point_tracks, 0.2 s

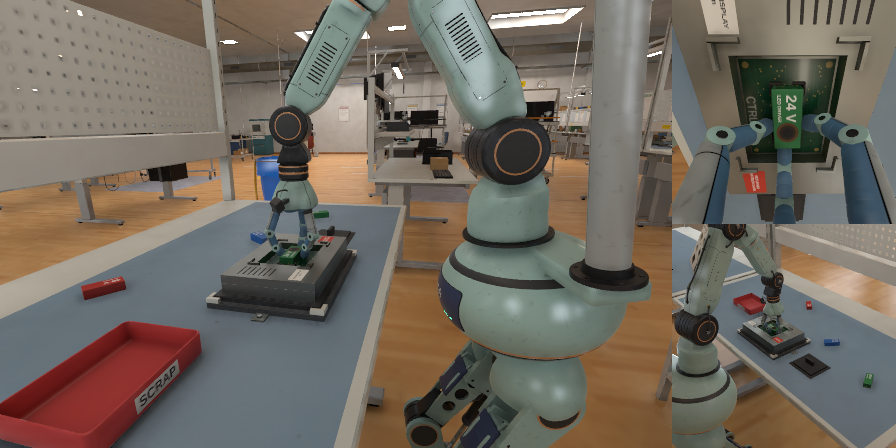R -82 53 734, 1 96 27, -72 -18 67, 33, tips 0 -21 146, 26 15 147, -19 12 147. Base. Camera 1169, -2 -96 -27
0: (293.6, 192.4, 0.702)
1: (304.5, 251.1, 0.716)
2: (288.3, 245.4, 0.752)
3: (0.000, -0.021, 0.146)
4: (0.026, 0.015, 0.147)
5: (-0.019, 0.012, 0.147)
base: (0.000, 0.000, 0.000)

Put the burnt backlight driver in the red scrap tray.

0: (293.6, 191.4, 0.701)
1: (301.6, 249.2, 0.722)
2: (290.9, 245.4, 0.746)
3: (0.000, -0.017, 0.144)
4: (0.018, 0.011, 0.144)
5: (-0.010, 0.007, 0.143)
